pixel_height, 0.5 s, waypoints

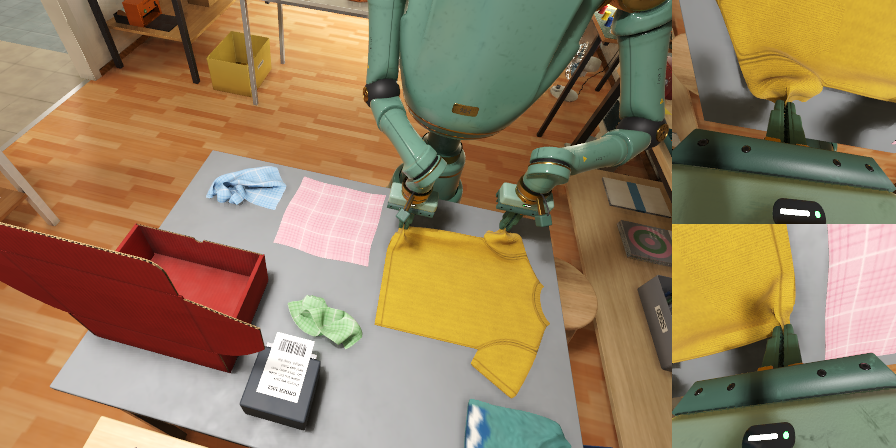R 224 740 591, 1 100 5, -97 0 24, 3. L 474 705 573, 0 100 5, -97 -1 23, 3. Base. Camera 784, 5 79 62, 100 -6 0

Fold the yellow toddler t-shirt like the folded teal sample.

R403226060505500499498 L511233108506500499497 B500500500
